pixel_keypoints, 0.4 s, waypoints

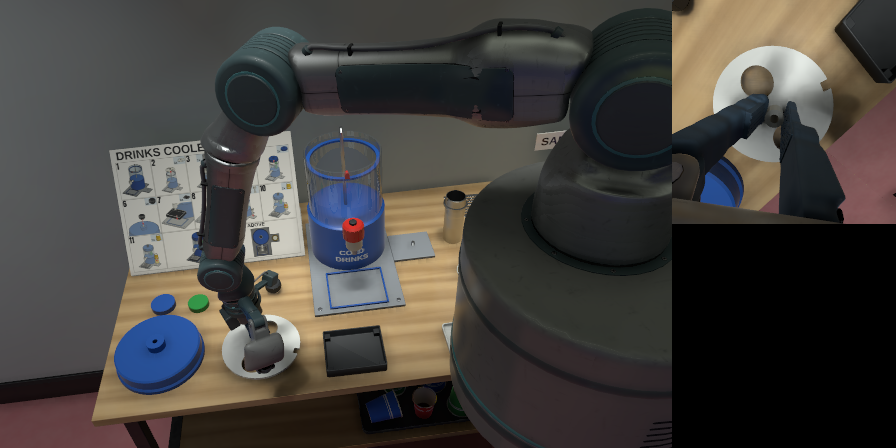R -145 237 1135, 20 69 70, 52 53 -67, 21. Base. Camera 936, -6 -77 -64

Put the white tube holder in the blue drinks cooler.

R395497478415557471417567482 B500500500
